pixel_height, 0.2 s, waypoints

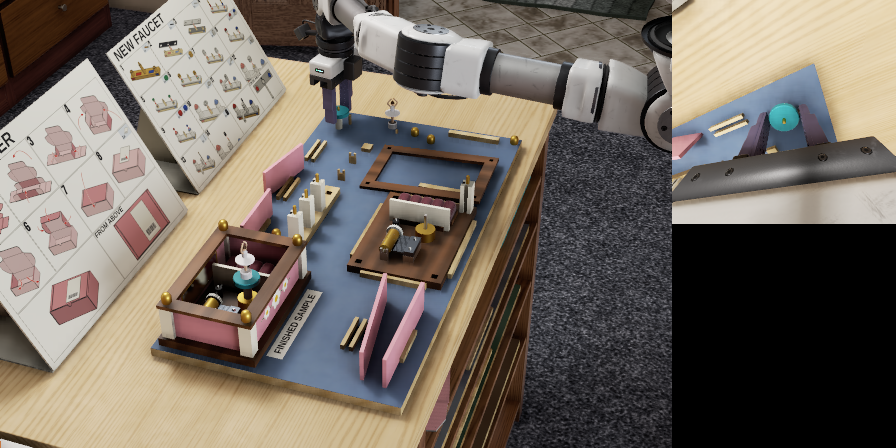R -20 1008 1807, 1 100 0, 52 0 85, 41. Base. Camera 1060, -1 57 82, 100 2 0

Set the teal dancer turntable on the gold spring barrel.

R337105060500500501491 B501500500
